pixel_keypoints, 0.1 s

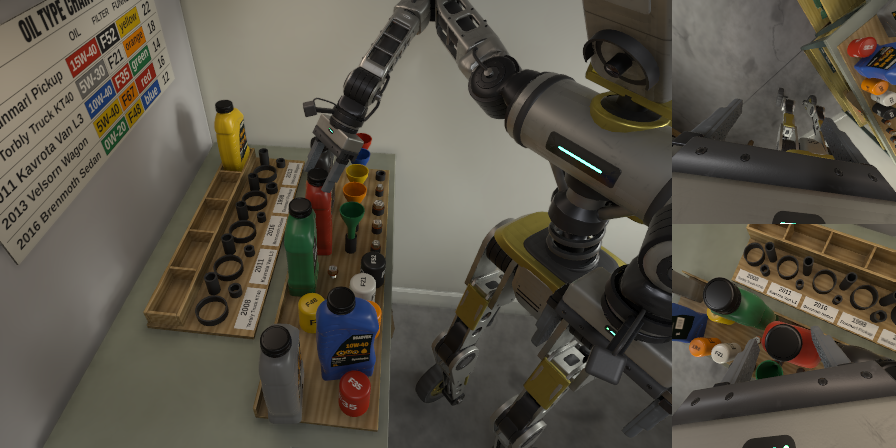R -39 -103 954, -43 80 41, -50 -60 63, 73. L 277 169 485, 0 72 69, -50 -60 62, 110. Base. Camera 812, 0 -72 -69

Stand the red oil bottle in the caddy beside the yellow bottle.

R505355500487437513476419487 B500500500
